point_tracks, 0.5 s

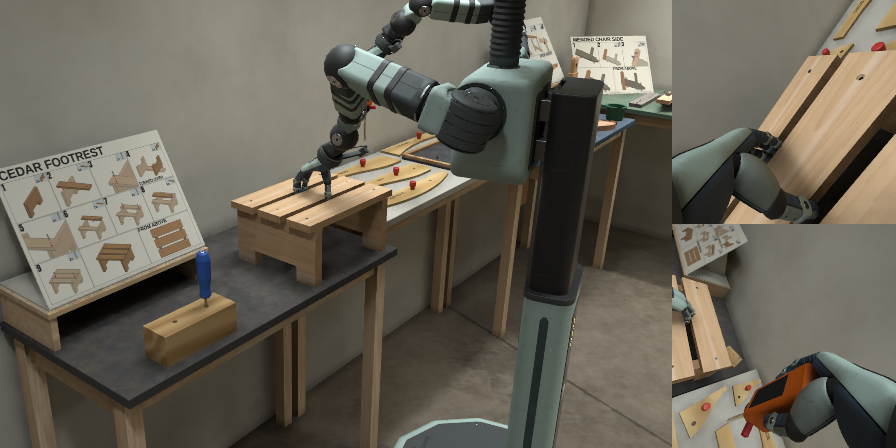R 78 -382 2061, -3 92 38, -97 -11 21, 36, tips 6 15 103, 19 62 105, 3 64 105, -11 67 102. L -54 -75 1925, -4 94 34, 77 25 -59, 70, tips 13 1 104, 18 -82 105, 4 -82 105, -10 -82 102. Base. Camera 832, 2 -92 -38
0: (365.0, 41.6, 2.014)
1: (373.0, 86.3, 2.055)
2: (353.4, 84.8, 2.066)
3: (0.006, 0.015, 0.103)
4: (0.019, 0.062, 0.105)
5: (0.003, 0.064, 0.105)
6: (-0.011, 0.067, 0.102)
10: (315.8, 149.2, 1.885)
11: (327.4, 198.2, 1.899)
12: (301.3, 190.4, 1.952)
13: (0.013, 0.001, 0.104)
14: (0.018, -0.082, 0.105)
15: (0.004, -0.082, 0.105)
16: (-0.010, -0.082, 0.102)
base: (0.000, 0.000, 0.000)

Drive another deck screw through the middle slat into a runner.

0: (364.9, 41.2, 2.014)
1: (370.4, 85.7, 2.056)
2: (356.0, 84.6, 2.064)
3: (0.011, 0.052, 0.090)
4: (0.017, 0.042, 0.099)
5: (0.004, 0.052, 0.101)
6: (-0.011, 0.062, 0.101)
10: (315.7, 148.6, 1.884)
11: (325.3, 196.9, 1.903)
12: (303.3, 190.6, 1.946)
13: (0.012, -0.013, 0.104)
14: (0.017, -0.069, 0.106)
15: (0.004, -0.078, 0.105)
16: (-0.010, -0.080, 0.102)
